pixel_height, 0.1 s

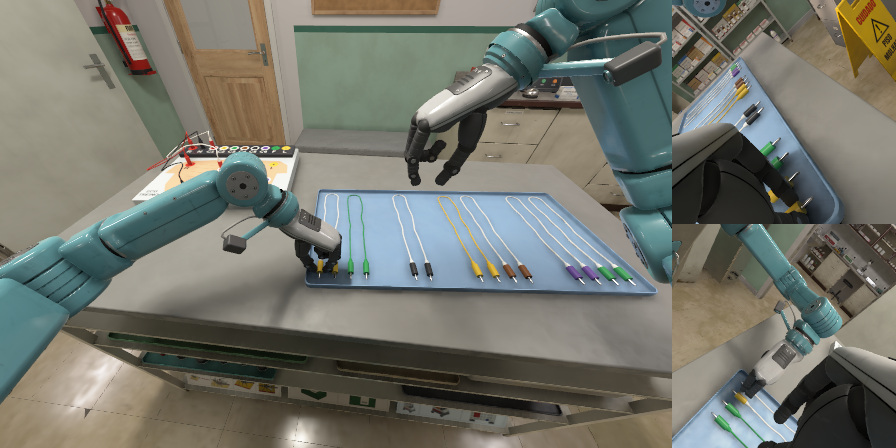R 138 175 290, 0 100 -2, -100 0 0, 10, tips 15 29 124, 15 65 126, 7 43 74. L -30 370 269, 0 100 1, -100 0 2, 1, tips 15 -33 124, 16 -56 125, 6 -44 73. Base. Head 0 43. Camera 389, 0 68 73, 100 0 0

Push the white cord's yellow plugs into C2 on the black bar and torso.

R428176214500500500499t499500500i500500500m500500500 L320266019500500500499t501489497i502509497m500500498 B500500500 E501500
